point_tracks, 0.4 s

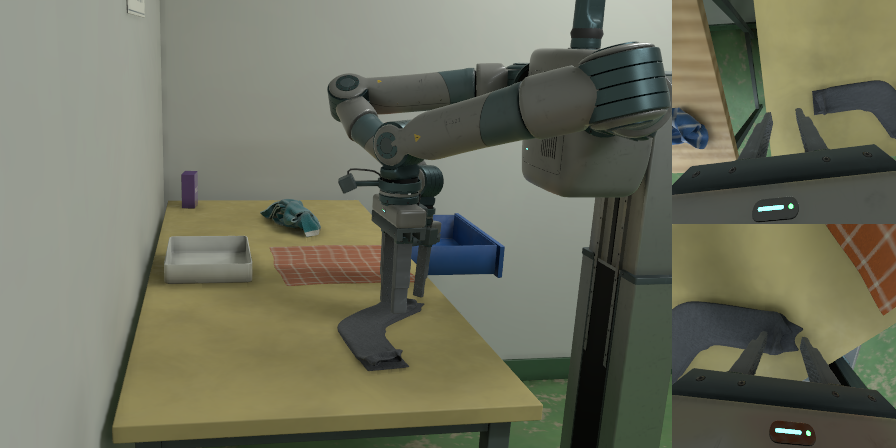R 168 158 1671, -10 98 17, 64 -7 77, 62. L 94 125 1209, -3 97 25, -26 -25 94, 44. Base. Camera 708, 4 -97 -24
0: (415.0, 241.0, 1.651)
1: (398.4, 295.1, 1.640)
2: (418.8, 290.0, 1.703)
10: (396.1, 228.2, 1.180)
11: (386.0, 292.2, 1.239)
12: (398.7, 305.5, 1.179)
base: (0.000, 0.000, 0.000)

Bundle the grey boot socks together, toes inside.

0: (415.6, 246.8, 1.658)
1: (398.8, 300.6, 1.646)
2: (419.0, 295.6, 1.709)
10: (398.2, 209.1, 1.061)
11: (387.2, 281.2, 1.119)
12: (401.4, 295.1, 1.060)
